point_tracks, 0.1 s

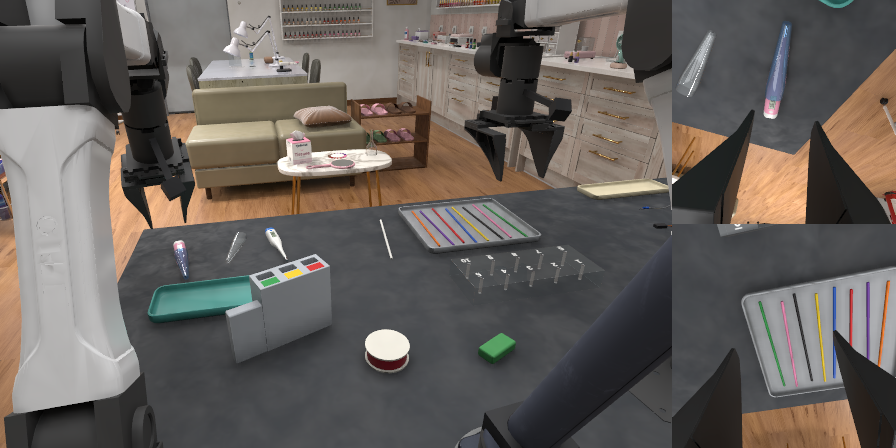R 307 -86 710, 1 92 39, -98 9 -18, 75. L -260 -9 660, -8 75 65, -92 19 -33, 46. Camera 367, -3 -90 -43
0: (532.7, 96.1, 0.663)
1: (545.9, 169.3, 0.719)
2: (494.3, 173.3, 0.701)
10: (150.9, 150.0, 0.582)
11: (143.3, 221.4, 0.649)
12: (188.6, 213.6, 0.671)

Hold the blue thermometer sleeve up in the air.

10: (155.1, 151.3, 0.590)
11: (146.7, 220.8, 0.658)
12: (191.2, 213.0, 0.681)
